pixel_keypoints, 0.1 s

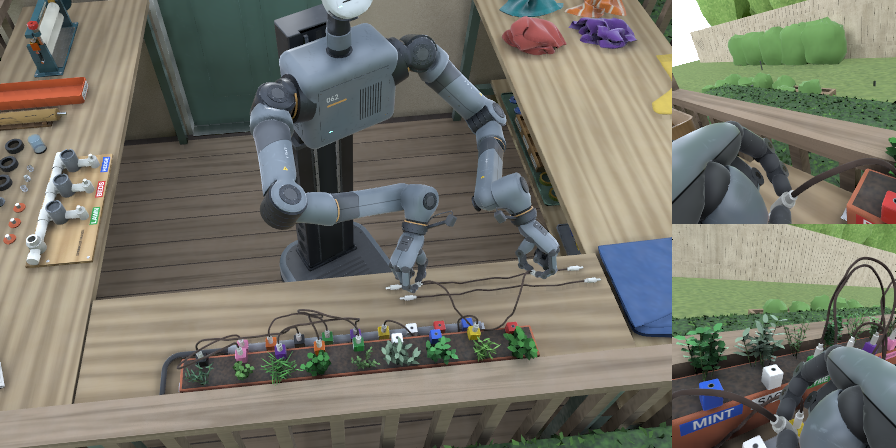R 203 158 1460, 28 85 45, -70 50 -51, 0, tips 16 36 107, 25 58 109, 6 45 63, -14 43 57. L 494 126 1445, -9 90 42, -86 -28 42, 0, tips 16 -36 107, 25 -58 109, 6 -45 63, -14 -43 56. Base. Camera 1412, -3 -61 -80

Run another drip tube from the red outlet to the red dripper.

R573543505592598496586605497t505517491i499483488m500500500r500500500 L704516492686583483695586484t504487494i499514491m500500500r500500500 B500500500
